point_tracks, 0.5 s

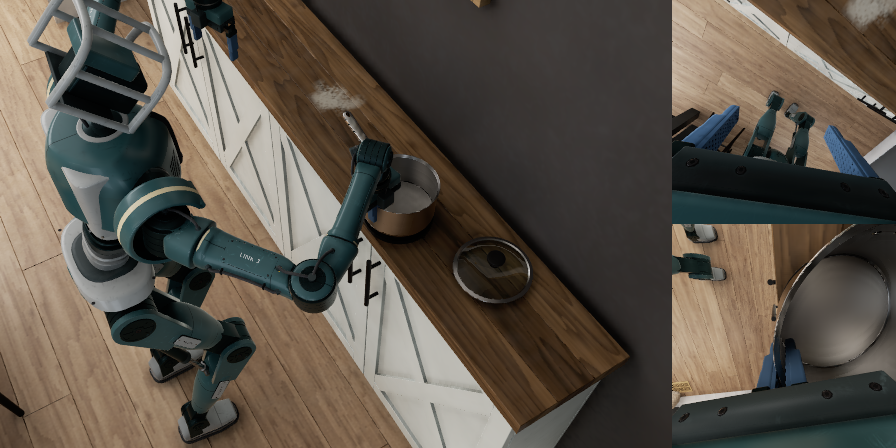R 89 -22 1626, 5 55 83, 76 -56 33, 6. L -287 -427 1716, 1 60 80, 77 50 -38, 110. Camera 2298, 0 -60 -80
0: (373.8, 181.2, 1.526)
1: (370.0, 216.6, 1.621)
2: (378.6, 210.1, 1.630)
10: (207.0, 0.8, 1.620)
11: (234.2, 54.8, 1.691)
12: (195.4, 32.4, 1.741)

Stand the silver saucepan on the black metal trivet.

0: (373.7, 185.9, 1.536)
1: (371.8, 218.8, 1.635)
2: (378.4, 213.7, 1.641)
10: (206.7, 0.7, 1.620)
11: (233.9, 54.7, 1.691)
12: (195.1, 32.4, 1.741)
